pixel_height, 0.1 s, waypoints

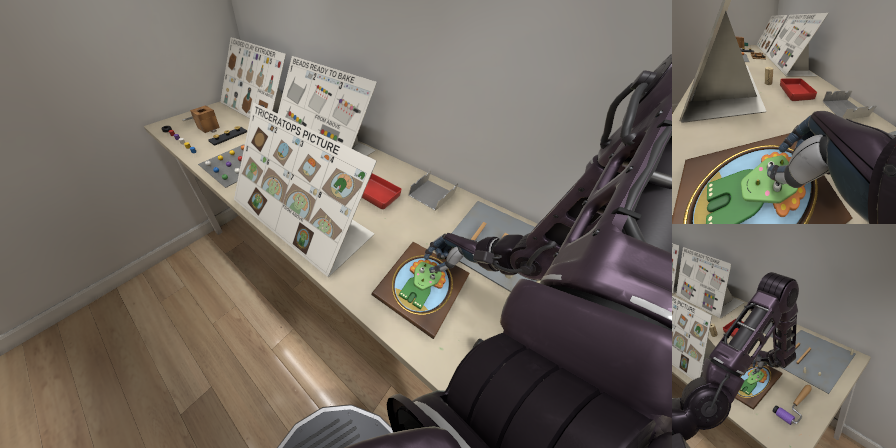R 218 489 328, -52 85 -7, -12 0 99, 12, tips 13 22 105, 13 57 105, 6 37 62, -8 34 55, -18 33 50. Base. Camera 552, 0 74 68, 100 0 0

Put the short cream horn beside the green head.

R439261071500498500502t500498500i500502500m500500500l500500500 B500500500
